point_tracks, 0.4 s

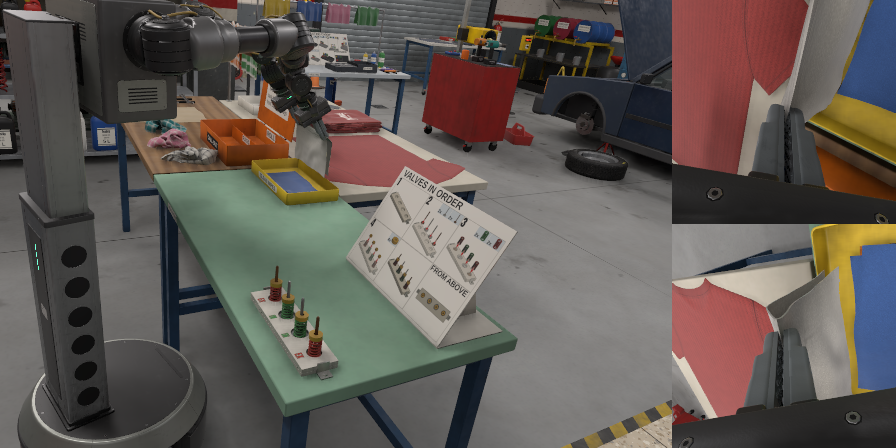R -42 -301 1823, 37 71 59, -80 57 -18, 2. L -136 -382 1981, 37 71 59, -80 57 -18, 3. Base. Camera 697, 11 -91 -41
0: (308.6, 104.8, 1.752)
1: (325.4, 132.8, 1.825)
2: (320.1, 136.3, 1.821)
10: (284.2, 91.7, 1.910)
11: (295.6, 121.3, 1.979)
12: (300.6, 118.0, 1.983)
base: (0.000, 0.000, 0.000)

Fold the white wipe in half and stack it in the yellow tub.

0: (308.7, 104.9, 1.752)
1: (325.2, 133.1, 1.825)
2: (320.5, 136.3, 1.822)
10: (284.2, 91.8, 1.910)
11: (295.4, 121.4, 1.979)
12: (300.7, 117.9, 1.984)
